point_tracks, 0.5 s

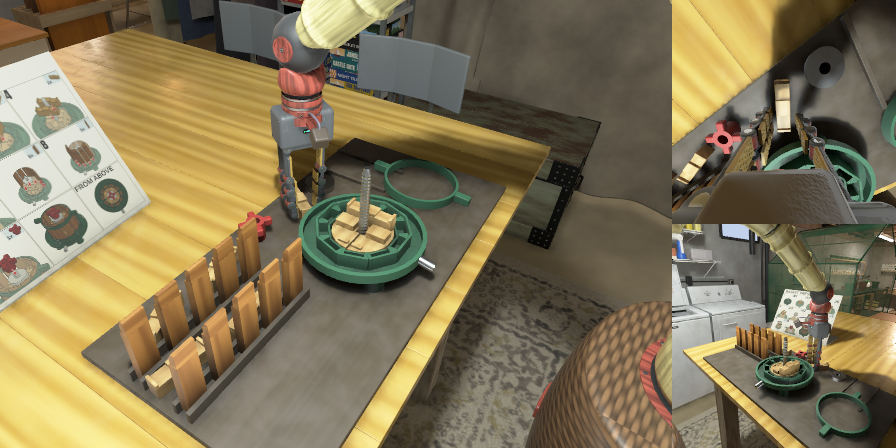R -57 -44 862, -2 78 63, 91 -24 34, 36. Camera 558, 2 -78 -63
0: (301.7, 139.2, 0.787)
1: (288.2, 202.2, 0.853)
2: (317.5, 195.2, 0.872)

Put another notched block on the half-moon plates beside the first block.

0: (301.6, 140.3, 0.789)
1: (293.8, 201.7, 0.858)
2: (311.7, 197.4, 0.870)
